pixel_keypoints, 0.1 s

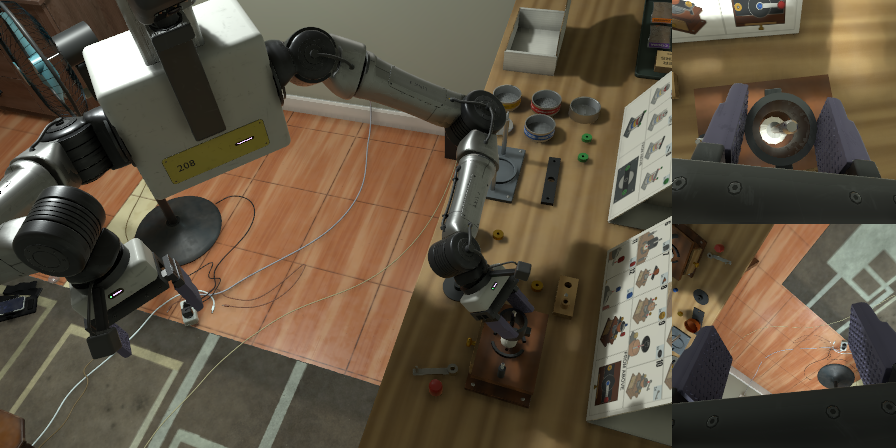R -224 118 736, 38 64 67, -84 54 -4, 94. L 337 180 1109, 69 71 15, -60 68 -43, 53. Camera 1202, -14 -61 -78

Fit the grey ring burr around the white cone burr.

R259554500 L634586518668670520683632516
